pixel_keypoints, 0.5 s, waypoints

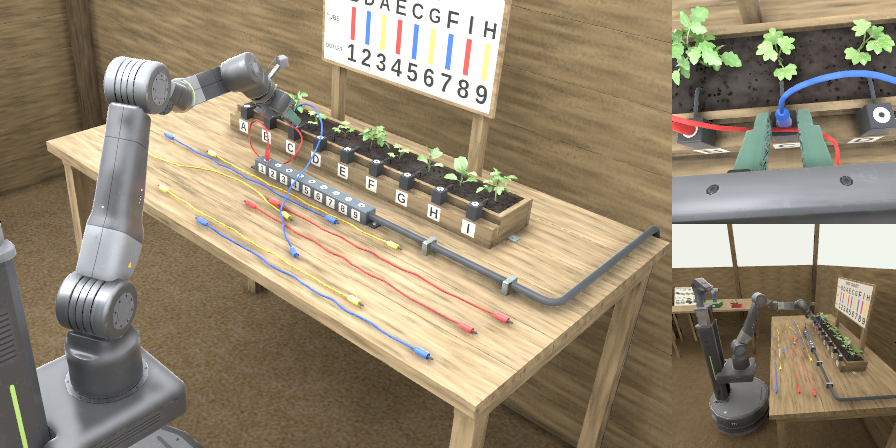R -114 -272 1980, 46 38 80, 72 37 -59, 24. Base. Camera 866, 4 -87 -50

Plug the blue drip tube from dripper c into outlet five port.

R418285468436325469449330469 B500500500
